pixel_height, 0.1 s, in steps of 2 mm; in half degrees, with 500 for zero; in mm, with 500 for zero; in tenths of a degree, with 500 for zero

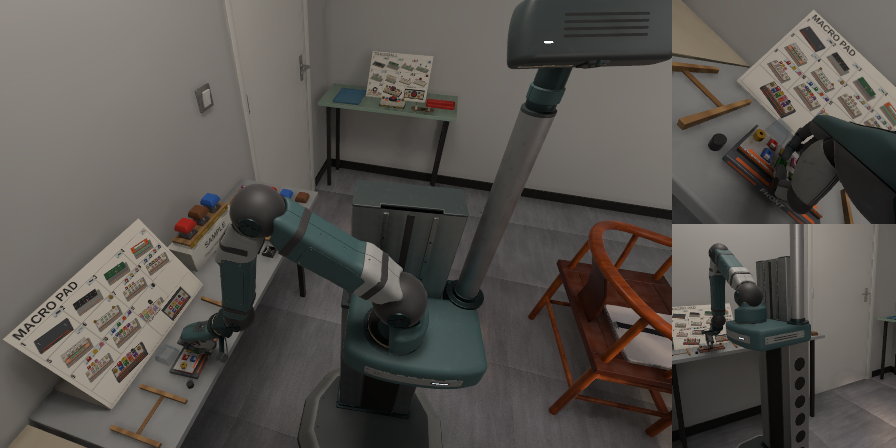R -386 916 507, -19 98 0, -96 -19 19, 3, tips 18 33 107, 19 59 108, 6 45 63. Base. Camera 1691, 0 65 76, 100 -1 0

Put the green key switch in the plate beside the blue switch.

R197350387500500500502t500498500i500502500m500500500 B500500500
